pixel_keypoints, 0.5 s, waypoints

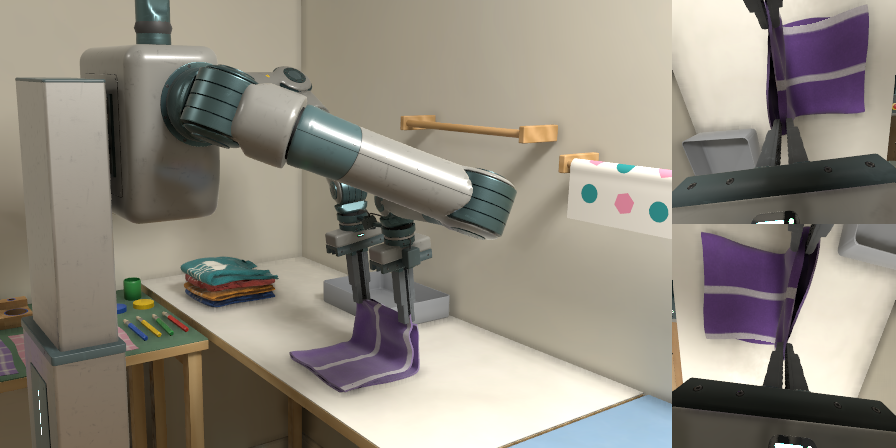R 149 195 1588, 11 96 27, 83 -24 51, 5. L 59 166 1725, 12 96 27, -82 25 -51, 10. Base. Camera 631, 1 -98 -20

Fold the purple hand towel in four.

R543562481550641487557636485 L499537482506612488514605486 B500500500
